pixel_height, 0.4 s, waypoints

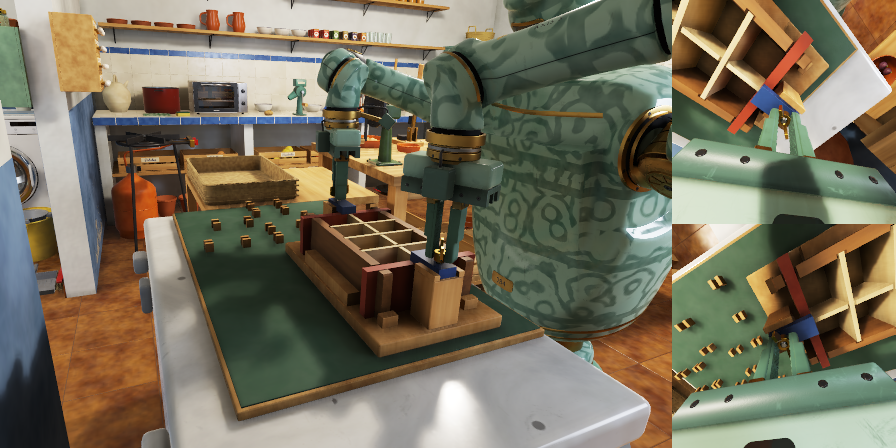R 14 212 820, 1 100 -1, 21 -1 -98, 16. L 145 211 533, 0 100 0, 79 0 -61, 16. Base. Camera 347, 1 32 95, 100 -4 0

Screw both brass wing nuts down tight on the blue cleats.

R338190135500602500484 L441250135500603500484 B500500500
